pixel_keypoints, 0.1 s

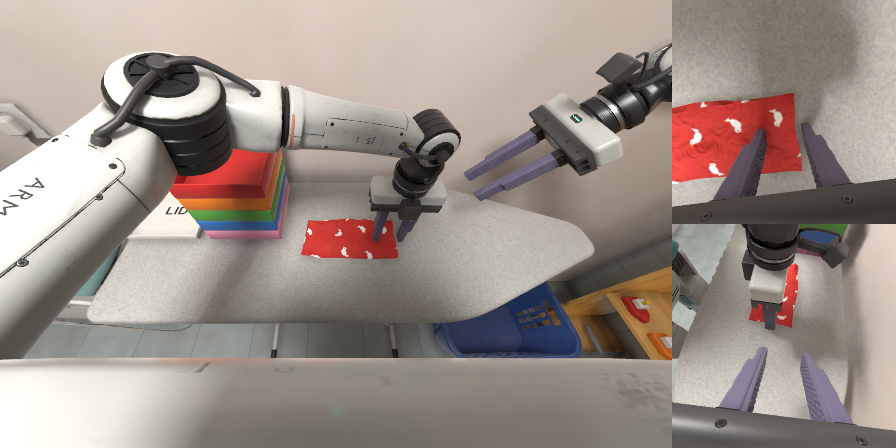R 277 -80 439, -64 45 62, -1 -82 58, 44. L 124 27 529, -4 57 82, 100 2 3, 46. Base. Head 0 55. Camera 1343, 0 -57 -82

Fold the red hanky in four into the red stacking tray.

L564469511 B500500500 E500500
